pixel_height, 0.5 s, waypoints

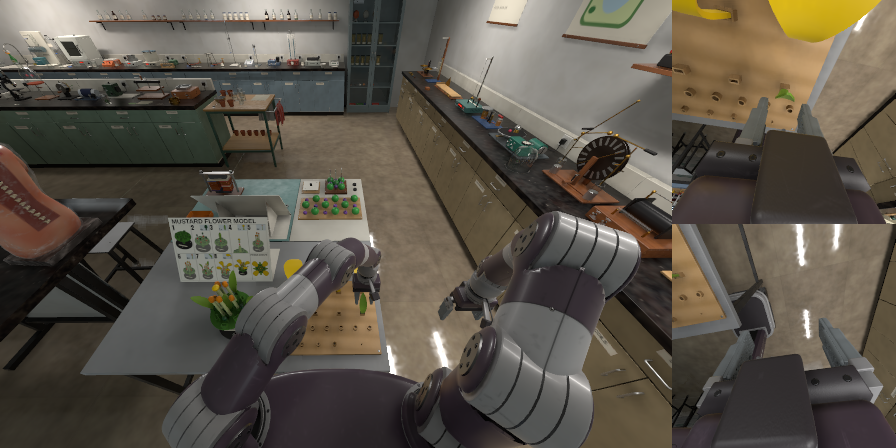R 372 671 292, 0 100 0, 100 0 0, 94. L 105 806 406, -1 98 -17, 100 1 1, 44. Base. Camera 900, 0 70 71, 100 0 0

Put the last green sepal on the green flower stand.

R458313229 L362303056501500499500 B500500500
